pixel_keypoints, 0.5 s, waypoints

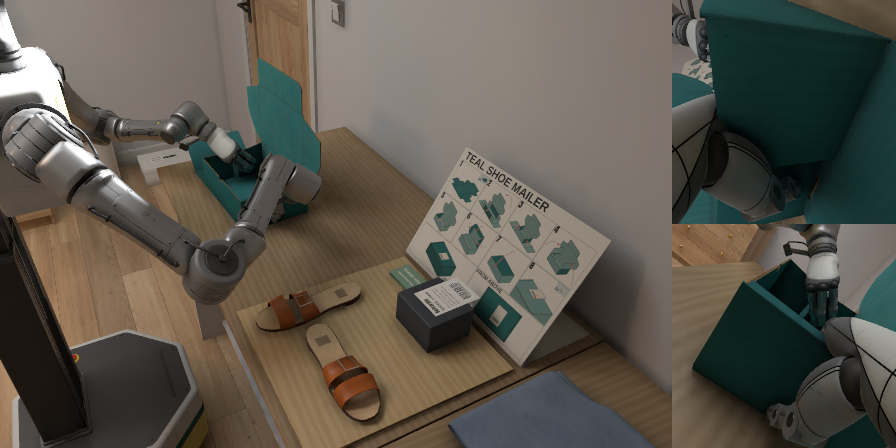R -172 -22 1486, -12 68 73, -51 -67 54, 4, tips 17 41 132, 23 60 134, 6 62 133, -11 63 130. L -274 -178 1694, 61 37 70, -51 -49 71, 0, tips 17 -42 133, 25 -55 136, 8 -54 135, -11 -52 131. Base. Camera 857, 0 -82 -57

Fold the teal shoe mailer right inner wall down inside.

R438447507437496509435490505t501515495i500494498m500499500r500499500 L383389502411413501413417501t505466482i495521489m498510494r500505498 B500500500
